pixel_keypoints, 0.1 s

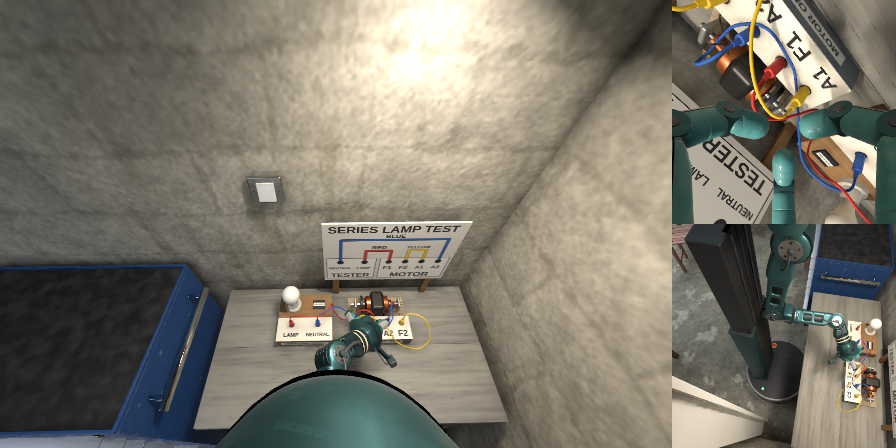R 90 313 799, 13 17 98, -94 34 7, 28, tips 0 -22 137, 19 11 137, -19 11 137. Base. Camera 955, 0 -67 -74

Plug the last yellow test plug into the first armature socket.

R544668454551649460534657461t500500500i499500500m500500500
